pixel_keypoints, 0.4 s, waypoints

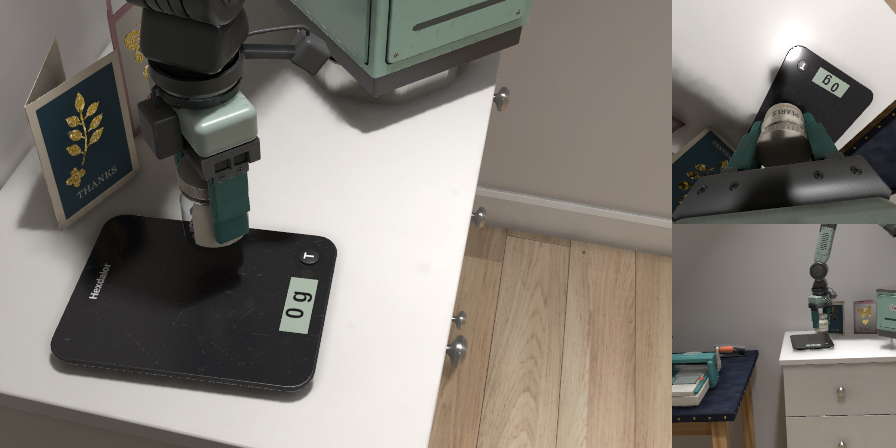R -103 -18 749, -1 70 72, 52 62 -59, 54. Camera 608, 2 -70 -71

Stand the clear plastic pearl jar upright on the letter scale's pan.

R319373477322501477355579481
